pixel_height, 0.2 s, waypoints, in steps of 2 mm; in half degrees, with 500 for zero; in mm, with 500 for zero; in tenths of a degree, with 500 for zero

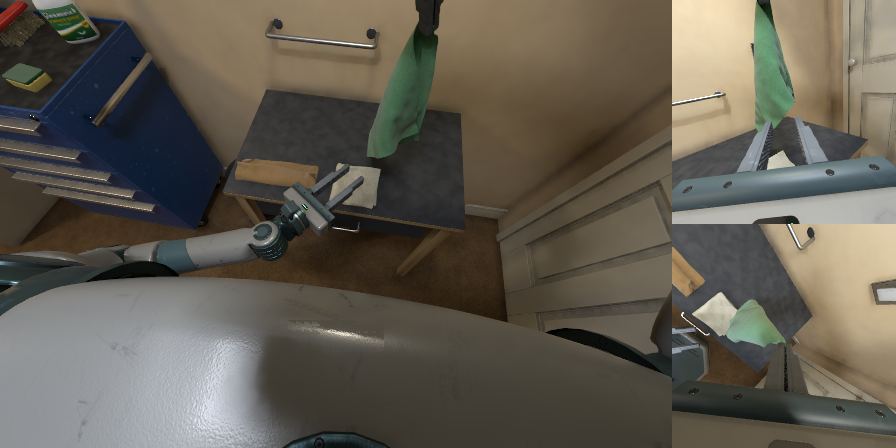R 160 245 492, 32 89 32, 77 -44 46, 2. L 40 516 367, 73 3 69, 69 0 -73, 39. Base. Camera 1471, 0 91 41, 100 0 0

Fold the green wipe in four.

R427022613502513504498 L352175477500496500501
